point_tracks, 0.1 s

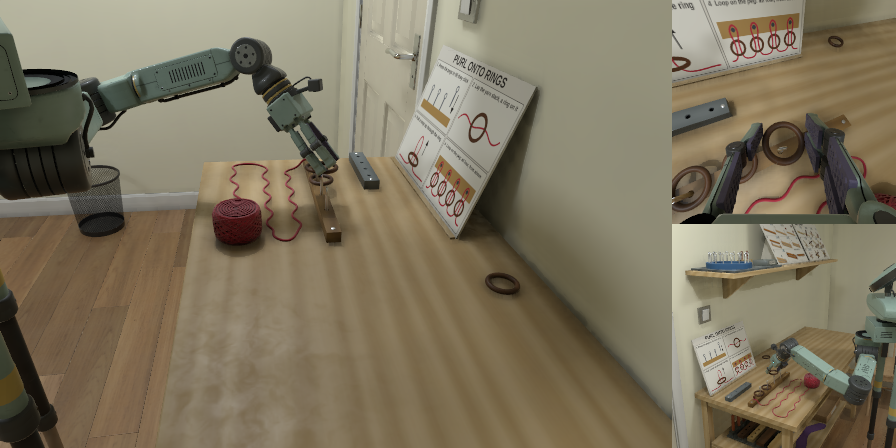R -19 -134 974, 60 79 15, -25 36 -90, 53. Base. Camera 462, 4 -87 -49
0: (289.7, 108.5, 0.956)
1: (330.6, 153.0, 1.007)
2: (320.8, 161.7, 0.941)
base: (0.000, 0.000, 0.000)

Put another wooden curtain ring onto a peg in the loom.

0: (291.3, 123.3, 0.971)
1: (331.0, 166.7, 1.022)
2: (321.6, 176.2, 0.958)
